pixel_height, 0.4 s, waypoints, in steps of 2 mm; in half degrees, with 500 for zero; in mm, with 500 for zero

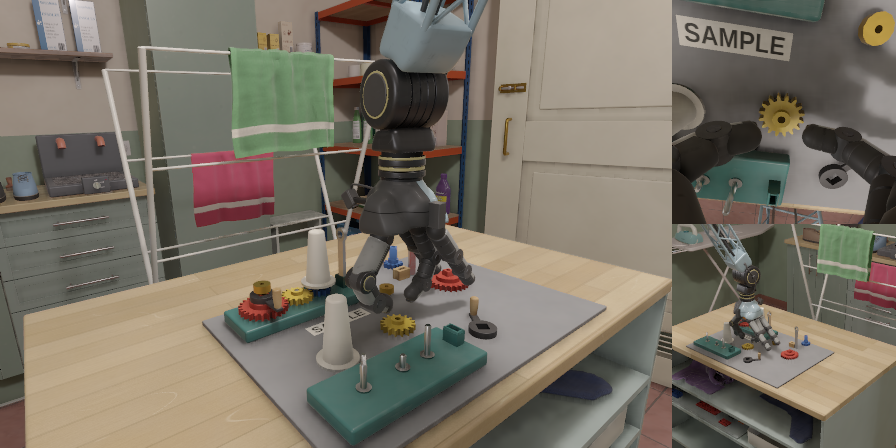R 81 259 530, -1 100 -1, 75 1 66, 34, tips 0 -31 156, 30 125 157, 0 26 160, -30 125 157. Camera 1163, -1 26 97, 100 3 0

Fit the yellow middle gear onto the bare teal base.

R397311445500501501490t500505501i500500500m500496500r500500500
